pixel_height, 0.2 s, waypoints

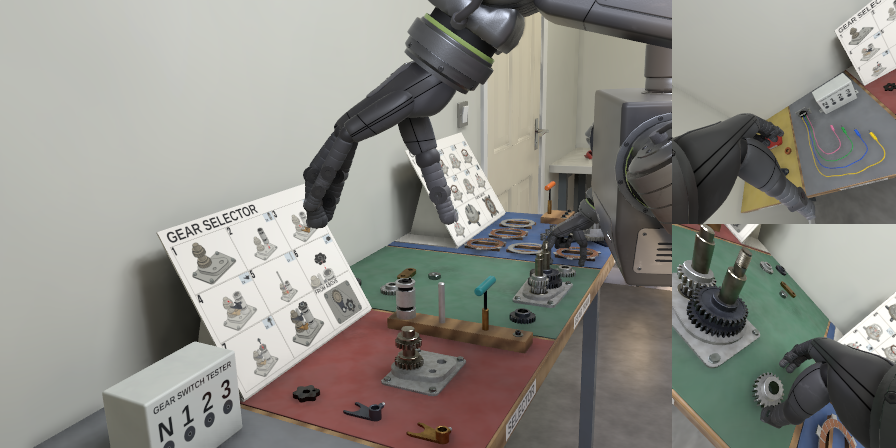R 508 481 1446, 0 100 0, -92 -1 40, 55, tips 12 5 104, 20 73 105, 5 73 105, -8 34 55, -18 33 50. L 31 118 500, 0 100 0, 97 0 -25, 81, tips 13 10 103, 18 -89 104, 3 -90 105, -11 -90 102, -24 -88 86. Base. Camera 514, -1 24 97, 100 6 0

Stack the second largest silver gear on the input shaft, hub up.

R565264024500500500494t500507500i500497500m500497500r500500499l500500500 L383211397 B500500500
